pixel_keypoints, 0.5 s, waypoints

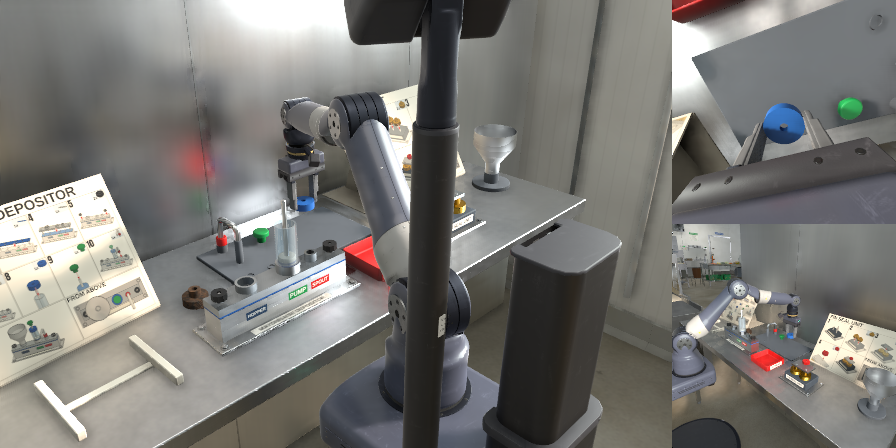R -81 -58 1573, 3 89 46, -74 32 -59, 53. Base. Camera 1647, -2 -89 -45

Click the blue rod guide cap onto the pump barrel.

R447366361462437366439449366 B500500500
